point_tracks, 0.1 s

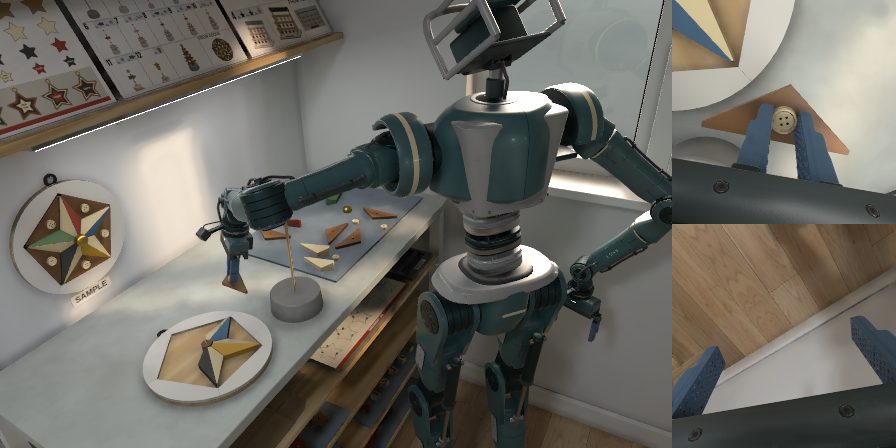R 711 309 1550, 6 88 48, -60 -35 72, 110. L -269 131 1338, -13 90 41, -39 -43 82, 20. Base. Camera 1700, -8 -87 -48
0: (578.3, 293.4, 1.492)
1: (592.3, 336.8, 1.503)
2: (552.1, 315.3, 1.596)
10: (233.6, 232.1, 1.289)
11: (229.7, 269.7, 1.355)
12: (233.2, 277.6, 1.322)
base: (0.000, 0.000, 0.000)

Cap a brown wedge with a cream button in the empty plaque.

0: (578.2, 293.5, 1.493)
1: (592.2, 337.0, 1.503)
2: (552.0, 315.4, 1.597)
10: (234.1, 246.0, 1.241)
11: (230.7, 287.5, 1.294)
12: (233.6, 291.4, 1.279)
